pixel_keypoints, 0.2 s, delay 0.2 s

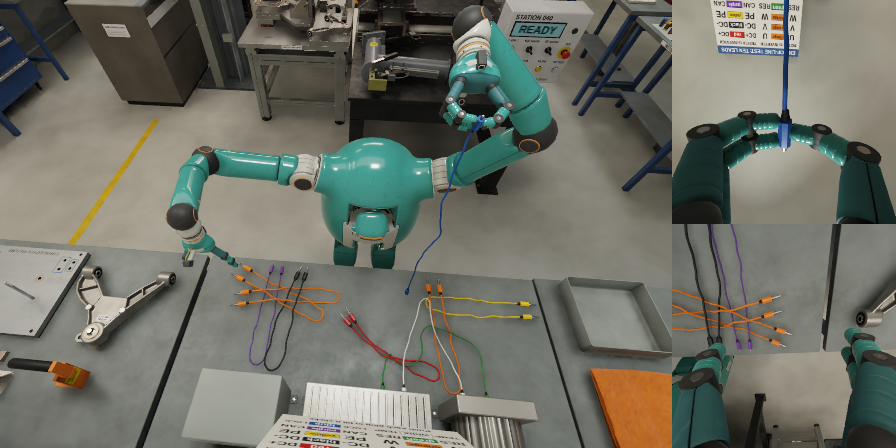R -394 120 1021, 0 59 81, -100 -6 4, 126, tips 0 -75 146, 12 74 147, -12 74 147. L 250 -169 574, -8 95 -30, 100 6 -6, 8, tips 0 14 129, 12 -12 130, -12 -11 131. Base. Camera 1972, 0 -60 -80

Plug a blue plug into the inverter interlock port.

R362524500t500500500i500500500m500500500 L624277486631361488619360488t500492495i500506497m500506497 B500500500
